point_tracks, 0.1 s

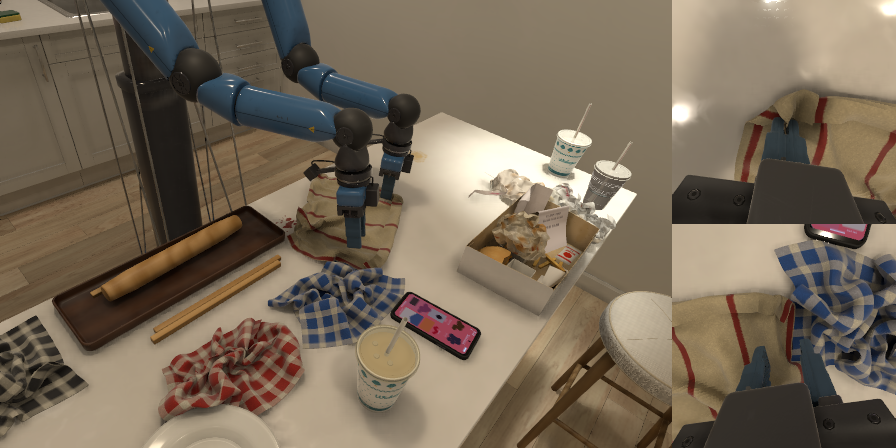R 41 25 882, 6 86 51, -23 51 -83, 34. L 130 -79 1111, -9 77 63, -26 59 -77, 3. Base. Camera 1560, 9 -77 -63
0: (352.9, 181.6, 0.821)
1: (357.8, 228.2, 0.904)
2: (352.7, 242.5, 0.859)
10: (394.2, 150.7, 1.036)
11: (385.0, 194.3, 1.102)
12: (386.6, 189.5, 1.120)
base: (0.000, 0.000, 0.000)

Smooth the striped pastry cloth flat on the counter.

10: (396.7, 146.0, 1.029)
11: (387.5, 190.0, 1.096)
12: (388.8, 185.9, 1.111)
